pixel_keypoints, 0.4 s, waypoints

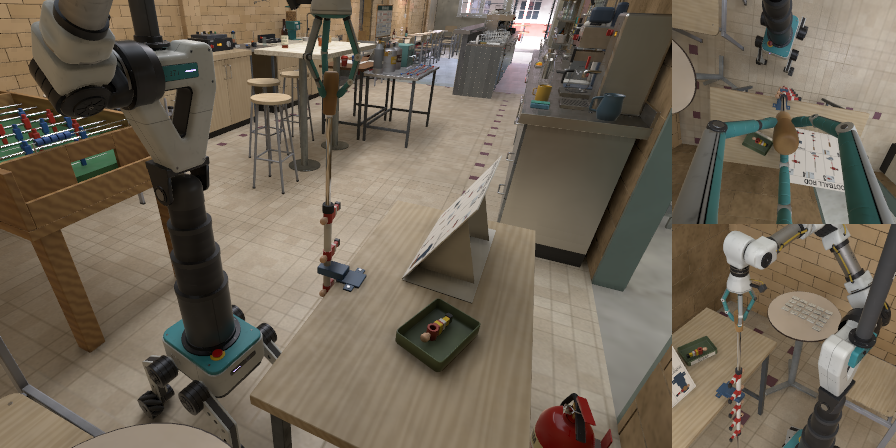R -14 -291 830, -2 86 50, 71 -34 61, 25, tips 0 -18 197, 16 10 199, -17 11 199. Base. Camera 661, 2 -86 -50

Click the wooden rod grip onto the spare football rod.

R494219508484311504501307510t500529489i458477477m543476477 B500500500
